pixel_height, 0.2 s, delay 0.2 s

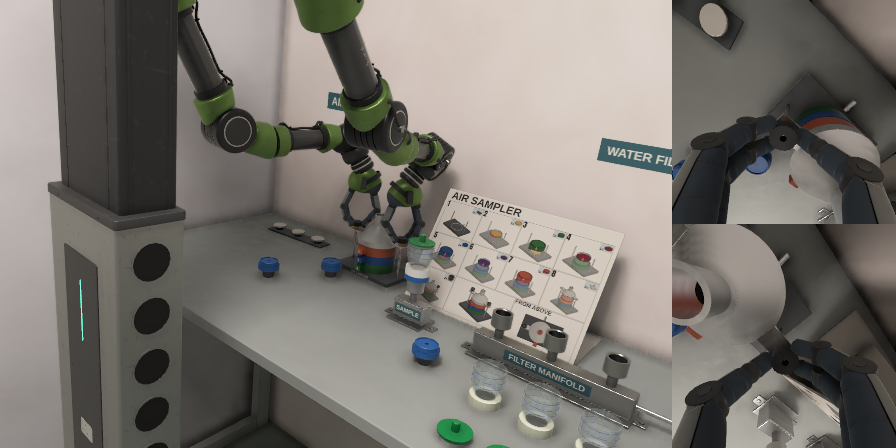R 215 455 1382, 7 100 1, 98 -7 20, 17, tips 0 -18 145, 12 15 146, -12 16 146. L 103 456 1493, -7 100 1, 99 7 -13, 17, tips 0 19 145, 12 -15 146, -12 -15 146. Base. Camera 582, 3 30 95, 100 -9 0

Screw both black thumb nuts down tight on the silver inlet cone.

R401236127501608501485t500515493i500490496m500489496 L356220126499608500484t500484493i500512496m500510496 B500500500
